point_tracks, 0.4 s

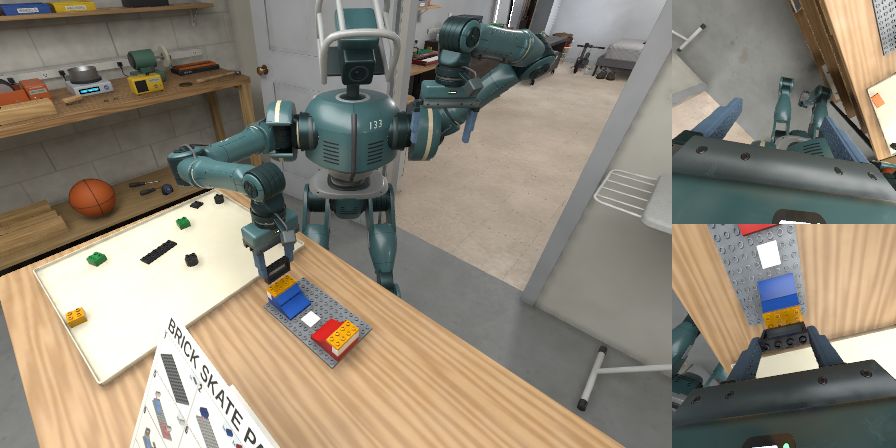R -133 88 739, 0 79 61, -69 44 -58, 63. L 242 -203 775, 0 80 60, -100 1 0, 110. Base. Camera 626, 0 -80 -60
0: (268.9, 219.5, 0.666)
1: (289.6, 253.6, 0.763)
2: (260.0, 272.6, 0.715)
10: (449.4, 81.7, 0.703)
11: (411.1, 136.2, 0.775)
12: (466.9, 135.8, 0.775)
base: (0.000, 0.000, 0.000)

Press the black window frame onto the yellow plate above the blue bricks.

0: (269.4, 223.2, 0.670)
1: (288.4, 257.9, 0.763)
2: (262.5, 274.8, 0.721)
10: (449.2, 81.6, 0.703)
11: (410.9, 136.1, 0.775)
12: (466.7, 135.8, 0.775)
